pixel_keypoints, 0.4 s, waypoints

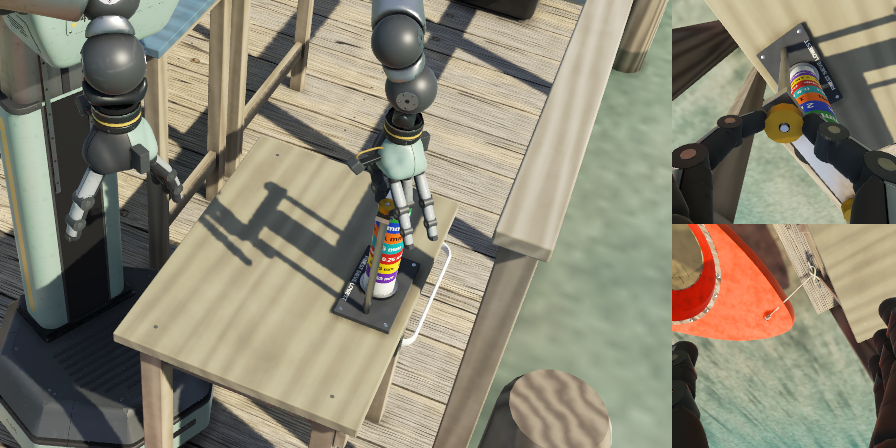R -286 -24 1275, -11 71 70, 72 -42 55, 126, tips 0 -75 145, 23 74 147, 0 74 147, -23 74 147. L 84 -34 1557, -11 71 69, -50 -64 58, 23, tips 0 21 144, 23 -97 134, 0 -19 146, -23 -96 134. Base. Camera 1334, 11 -71 -70

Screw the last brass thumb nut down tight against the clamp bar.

R283368500240506500331439500 L562384500552460498547475502t500491497i500511507m500515494r500508506 B500500500
